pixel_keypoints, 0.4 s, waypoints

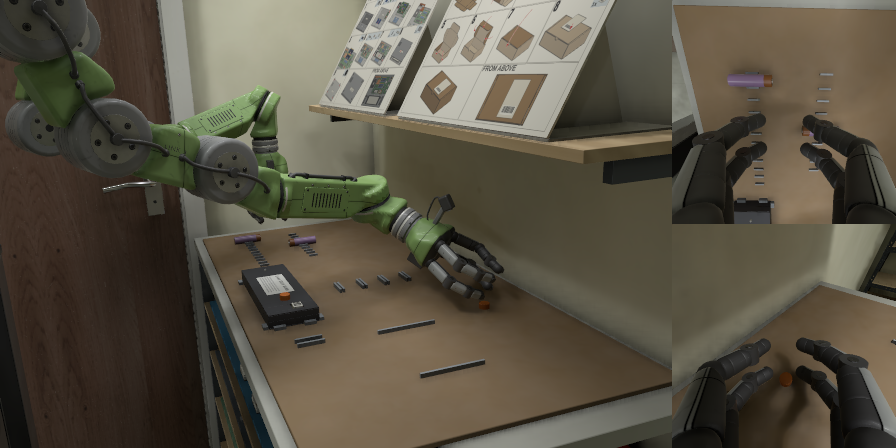R 251 93 1027, 76 55 -33, -53 24 -82, 27, tips 19 -22 146, 18 22 147, -18 21 147, -18 -21 146. L -153 -22 1447, 5 97 25, 95 -13 29, 40, tips 18 28 146, 18 -28 147, -18 -28 147, -18 28 146. Base. Camera 1279, -5 -97 -25

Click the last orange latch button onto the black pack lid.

R590523501652576503642590499t500500500i500500500m500500500r500500500 L430410500446482499423487501t500500500i500500500m500500500r500500500 B500500500
